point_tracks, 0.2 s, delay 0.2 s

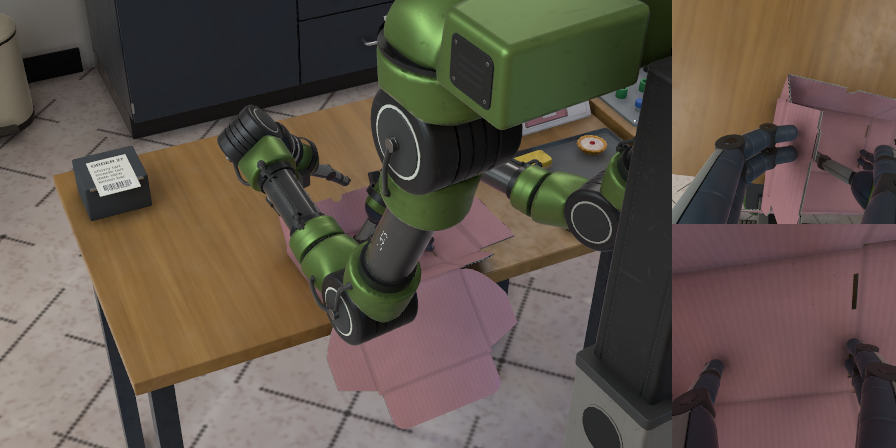R 95 50 1870, 2 79 62, 91 -27 32, 126, tips 0 -76 145, 12 74 146, -12 74 146. L -68 -24 1786, 1 61 79, 84 -44 33, 76, tips 0 99 130, 12 5 136, -12 7 135. Base. Camera 2009, -1 -79 -62
0: (389.4, 197.2, 1.796)
1: (351.4, 263.3, 1.846)
2: (424.8, 239.9, 1.893)
3: (0.000, -0.076, 0.145)
4: (0.012, 0.074, 0.146)
5: (-0.012, 0.074, 0.146)
10: (291.7, 161.9, 1.691)
11: (318.6, 196.3, 1.802)
12: (270.5, 221.0, 1.770)
13: (0.000, 0.099, 0.130)
14: (0.012, 0.005, 0.136)
15: (-0.012, 0.007, 0.135)
base: (0.000, 0.000, 0.000)

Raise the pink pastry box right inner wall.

0: (389.7, 202.9, 1.804)
1: (353.7, 267.9, 1.855)
2: (422.7, 246.1, 1.900)
3: (0.000, -0.075, 0.146)
4: (0.012, 0.069, 0.148)
5: (-0.012, 0.069, 0.149)
10: (238.0, 187.4, 1.675)
11: (272.5, 217.4, 1.786)
12: (223.1, 245.6, 1.758)
15: (-0.012, 0.003, 0.138)
